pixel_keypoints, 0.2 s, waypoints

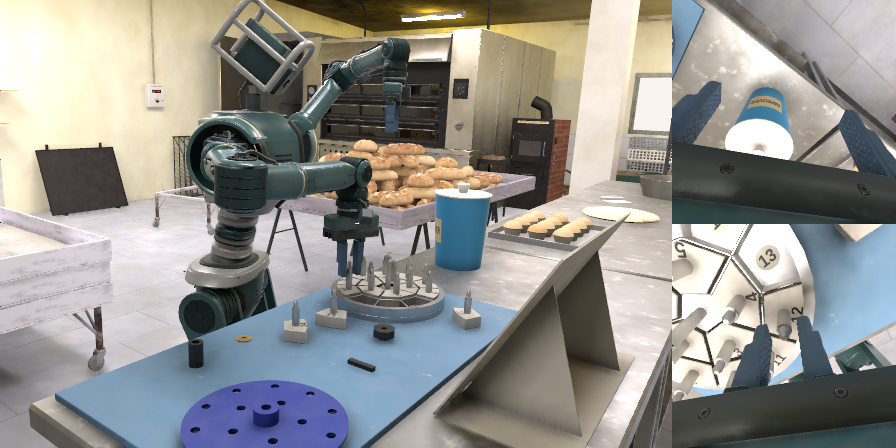R 29 97 1189, -4 98 21, -86 8 -50, 25. L 156 -268 1558, -3 98 21, 21 -20 96, 110. Base. Camera 436, 3 -98 -21

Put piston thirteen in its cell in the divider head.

R522464490530546494506549487 L557290500
